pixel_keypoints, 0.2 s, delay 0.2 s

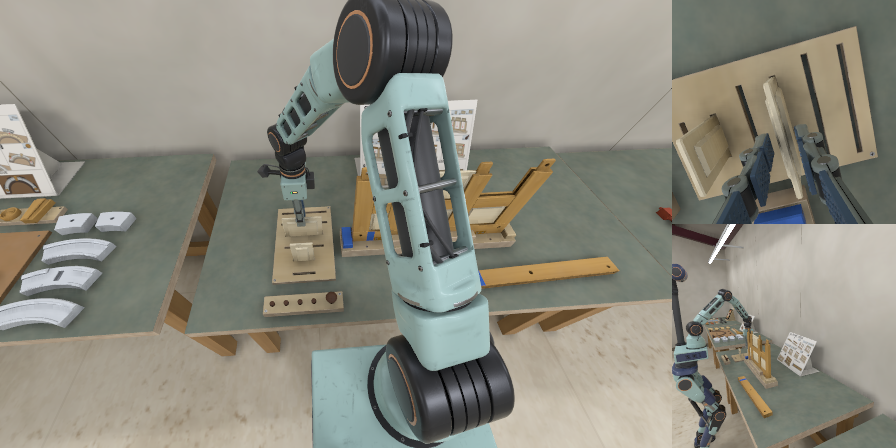R -108 -24 797, 0 61 79, -7 -79 61, 26. Base. Camera 728, 0 -61 -79

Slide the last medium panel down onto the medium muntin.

R459446501464491511464484491 B500500500
